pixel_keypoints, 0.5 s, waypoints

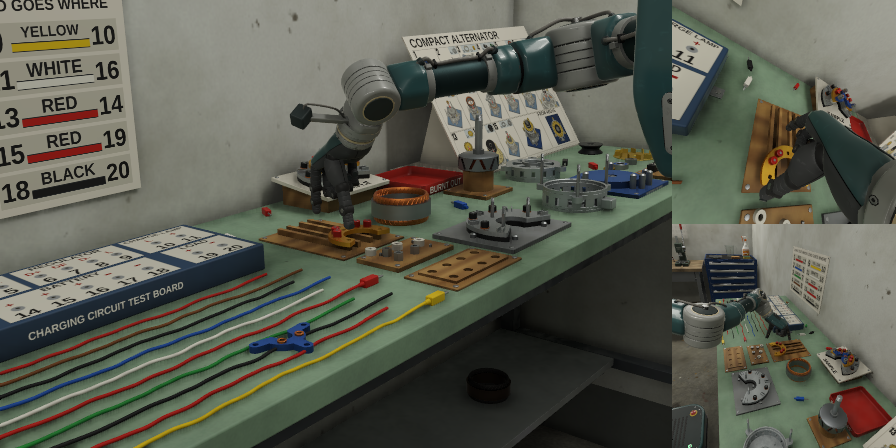R -5 -16 1256, 4 96 26, -47 -21 86, 68, tips 17 -10 124, 16 103 124, 6 43 73, -10 39 64, -22 38 58. Base. Camera 368, -4 -96 -27

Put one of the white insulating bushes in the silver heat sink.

R500359493514479500494467487t498514501i499484501m500500501r500501502l500501502 B500501500
